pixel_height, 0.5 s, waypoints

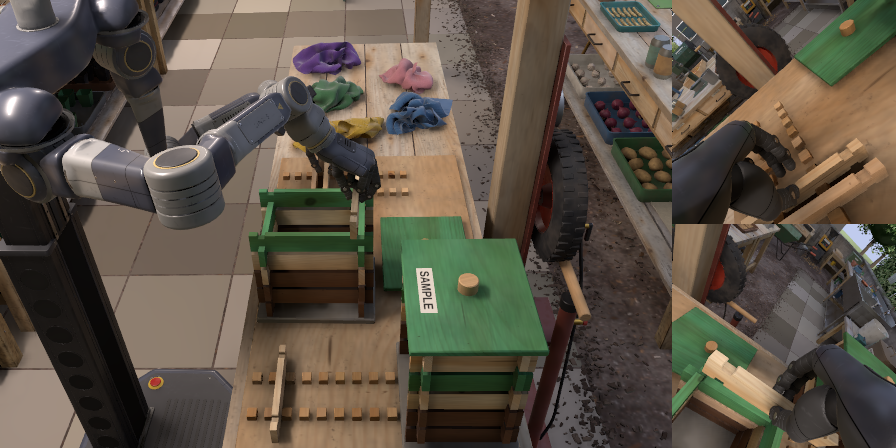R 14 725 981, 2 100 0, 100 -2 -4, 8, tips 15 35 124, 23 59 126, 7 58 125, -10 43 56, -22 42 51. L -61 938 1382, 3 100 -1, -100 3 8, 15, tips 15 -32 124, 23 -62 125, 7 -62 125, -10 -40 66, -21 -39 60. Base. Camera 1025, -2 63 78, 100 3 0

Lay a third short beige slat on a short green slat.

R360190287500500499492t501508498i499496499m500496498r500500500l501500500 L324166074501494500499t500501500i500500500m500500500r500500500l499500500 B500500500
